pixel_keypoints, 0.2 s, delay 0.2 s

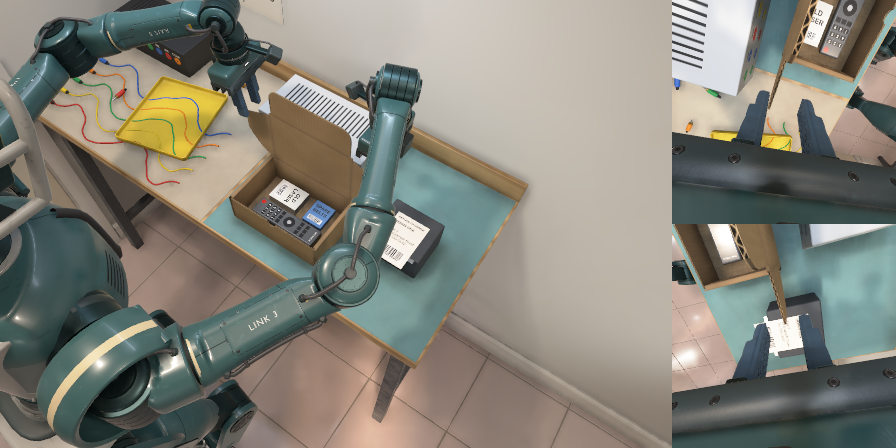R 78 -106 974, -7 49 87, 58 -69 44, 32. L -176 -243 1060, 10 55 83, -49 75 -44, 32. Base. Camera 1002, 1 -53 -85

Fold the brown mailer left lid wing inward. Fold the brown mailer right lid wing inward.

R551351500533427500548400500 L398236508404320507420299507 B500500500
